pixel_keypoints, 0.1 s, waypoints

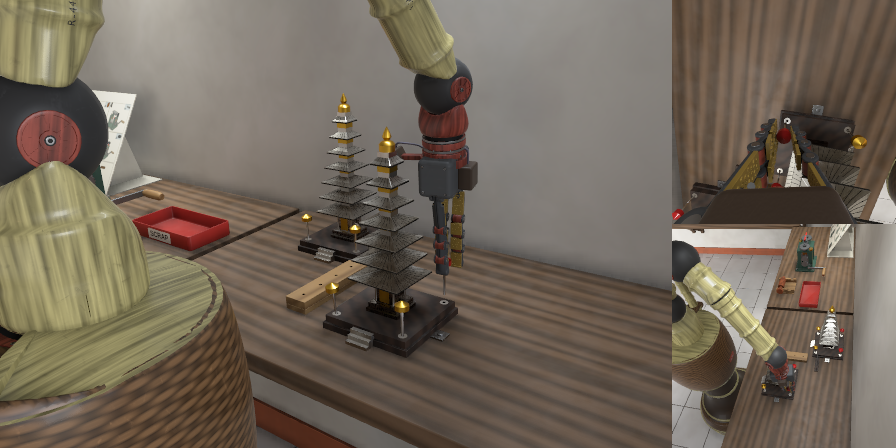R 174 55 996, 9 91 42, -47 41 -78, 20. Base. Camera 514, -5 -93 -35

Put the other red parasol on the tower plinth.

R605449499608548491604556507 B501500500
